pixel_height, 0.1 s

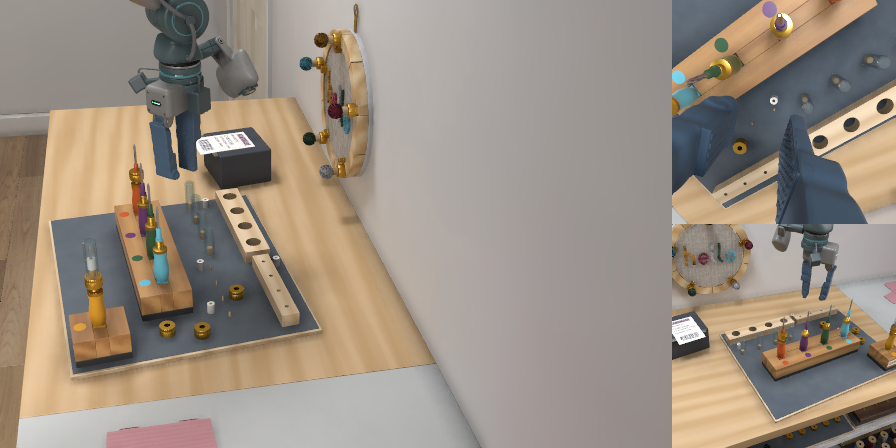R -218 623 1241, 0 100 0, 50 0 87, 34. Base. Camera 822, 2 51 86, 100 -4 0

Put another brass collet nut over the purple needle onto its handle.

R198182176500468500500 B500500500
